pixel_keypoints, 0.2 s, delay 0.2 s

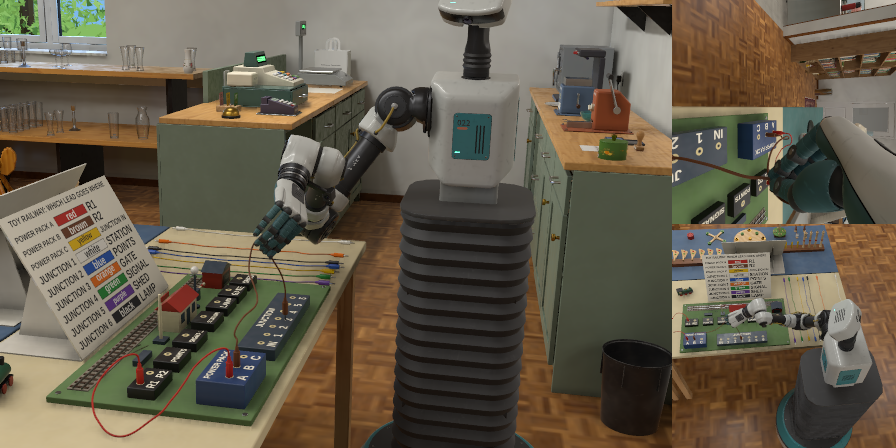R -130 48 1547, -59 80 -9, 47 25 -85, 0, tips 16 43 124, 22 51 126, 4 44 123, -13 47 122, -28 49 109. Base. Camera 1416, 2 -96 -26

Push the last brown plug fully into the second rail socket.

R438481469410564478414569478t500514495i498490496m500500500r500499500l500501500 B500500500
